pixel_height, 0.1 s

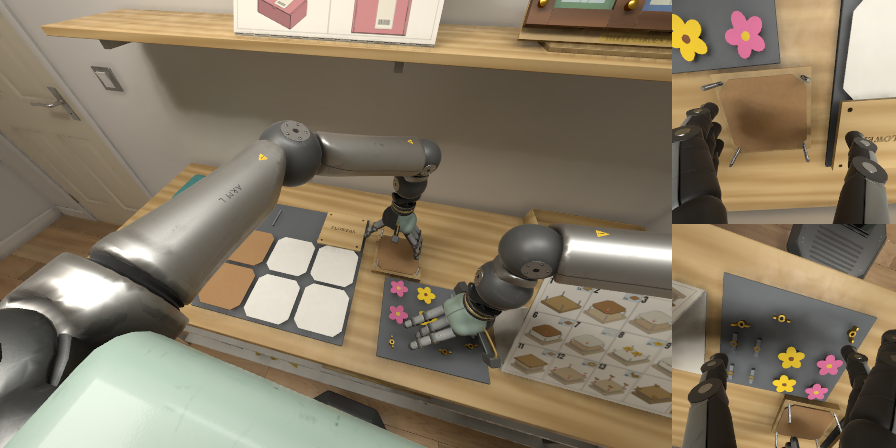R 265 588 185, 1 100 1, -99 1 -12, 126, tips 0 -76 145, 23 102 129, 0 74 146, -23 101 131. L 171 602 451, -1 100 -1, -92 -1 39, 126, tips 0 81 141, 23 -79 144, 0 -79 143, -23 -79 143. Base. Head 19 49. Camera 690, 0 75 66, 100 0 0

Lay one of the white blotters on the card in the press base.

R450330102t500500499i500499500m500500500r500502498 L371241087499531500500t500501500i500500500m500500500r500500500 B500500500
